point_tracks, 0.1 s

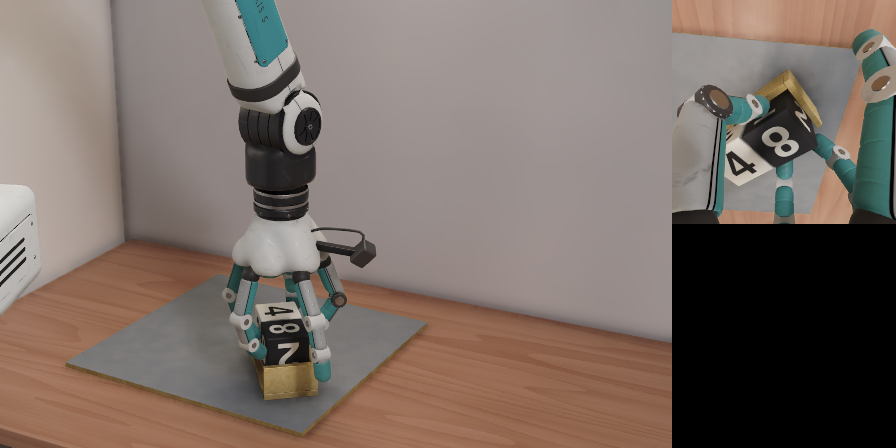R -61 127 1262, -1 94 35, -98 6 -20, 54, tips 0 -35 146, 89 -29 145, 20 28 147, -20 28 147, -91 -29 145. Base. Camera 618, 1 -94 -34
0: (280.2, 235.9, 1.220)
1: (312.8, 332.7, 1.269)
2: (248.3, 338.0, 1.254)
3: (0.000, -0.035, 0.146)
4: (0.089, -0.029, 0.145)
5: (0.020, 0.028, 0.147)
6: (-0.020, 0.028, 0.147)
7: (-0.091, -0.029, 0.145)
base: (0.000, 0.000, 0.000)

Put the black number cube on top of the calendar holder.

0: (280.3, 236.0, 1.220)
1: (315.7, 332.7, 1.269)
2: (245.4, 338.3, 1.254)
3: (0.000, -0.038, 0.146)
4: (0.092, -0.030, 0.144)
5: (0.022, 0.031, 0.147)
6: (-0.023, 0.031, 0.147)
7: (-0.093, -0.030, 0.144)
